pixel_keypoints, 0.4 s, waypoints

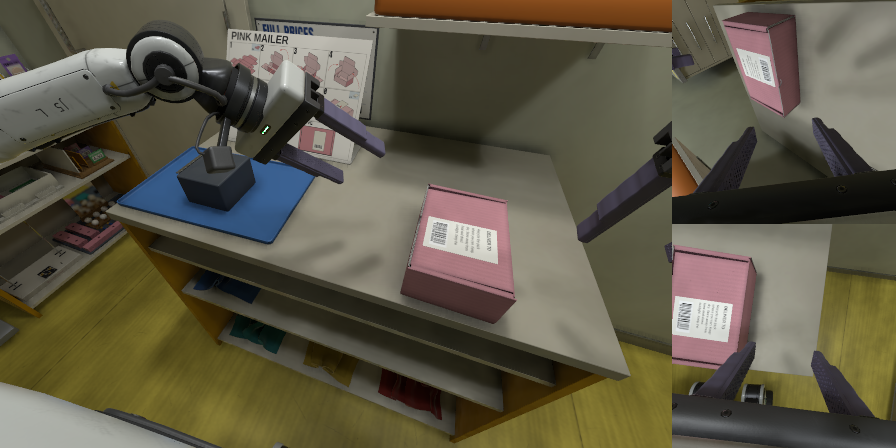R 353 19 322, 8 54 84, 93 26 -25, 80. L 30 -97 425, 76 25 60, -65 33 69, 80. Base. Head 16 45. Camera 1218, 0 -71 -71

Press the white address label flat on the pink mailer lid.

R889415499745506499845540500 L452353495498428496542382496 B500500500 E499500
